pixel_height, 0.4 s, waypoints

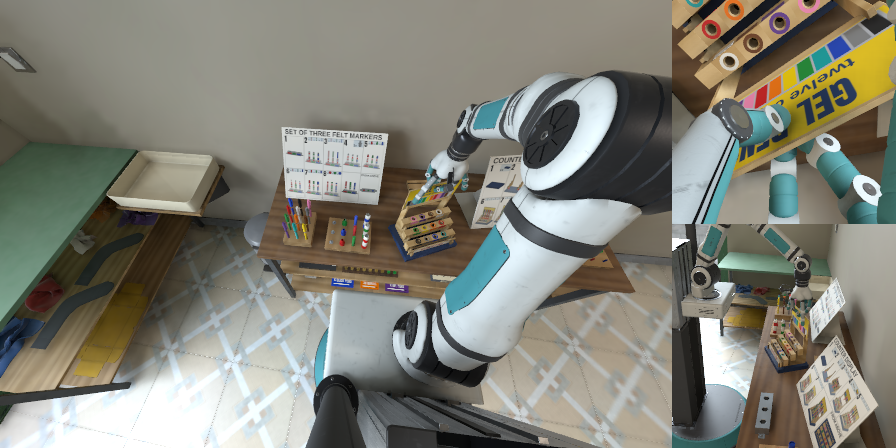R 335 594 500, -1 100 5, -30 -5 95, 1, tips 0 -7 146, 89 -29 145, 6 8 147, -6 7 148, -91 -30 145. Base. Camera 844, 0 86 51, 100 0 0

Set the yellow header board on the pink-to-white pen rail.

R434187243500500500499t499513492i500500500m486486487r511487490l500500500 B500500500
